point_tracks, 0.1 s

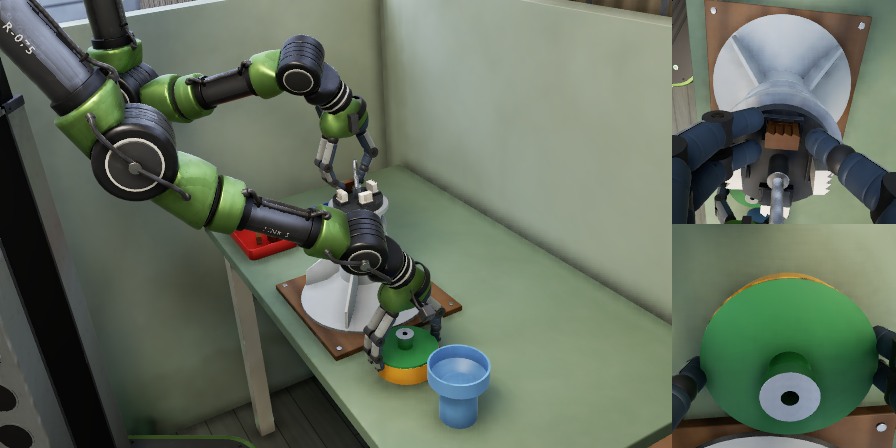R 119 204 1113, 8 88 47, -89 28 -37, 100, tips 0 -57 145, 12 60 146, -12 60 146. L 24 -82 1225, 8 88 47, 88 -28 37, 27, tips 0 23 145, 12 -22 147, -12 -22 146. Base. Camera 759, -8 -88 -47
0: (403.5, 285.1, 1.057)
1: (435.7, 332.7, 1.135)
2: (375.1, 357.8, 1.091)
3: (0.000, -0.057, 0.145)
4: (0.012, 0.060, 0.146)
5: (-0.012, 0.060, 0.146)
10: (343.0, 116.2, 1.169)
11: (359.2, 175.2, 1.234)
12: (336.5, 181.8, 1.216)
13: (0.000, 0.023, 0.145)
14: (0.012, -0.022, 0.147)
15: (-0.012, -0.022, 0.146)
base: (0.000, 0.000, 0.000)

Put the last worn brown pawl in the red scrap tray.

0: (403.7, 284.9, 1.056)
1: (432.3, 334.1, 1.132)
2: (379.3, 356.0, 1.094)
3: (0.000, -0.037, 0.146)
4: (0.012, 0.045, 0.148)
5: (-0.012, 0.044, 0.148)
10: (343.0, 116.1, 1.169)
11: (358.8, 175.2, 1.234)
12: (337.0, 181.6, 1.217)
13: (0.000, 0.020, 0.145)
14: (0.012, -0.019, 0.147)
15: (-0.012, -0.020, 0.146)
